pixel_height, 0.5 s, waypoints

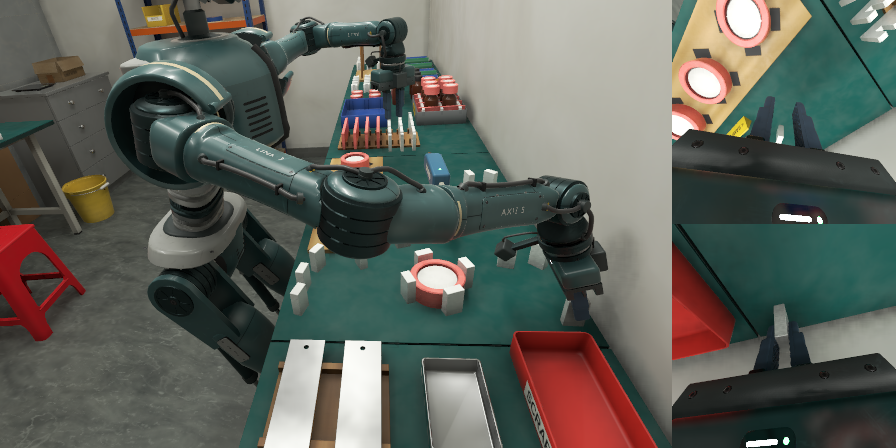R 353 477 466, 33 94 -6, 15 1 99, 14. L 135 327 1096, 1 100 -1, 91 -1 42, 25. Base. Camera 513, -4 52 85, 100 8 0

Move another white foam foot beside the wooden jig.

R577281085500499500499 L393113186502500500500 B500500500
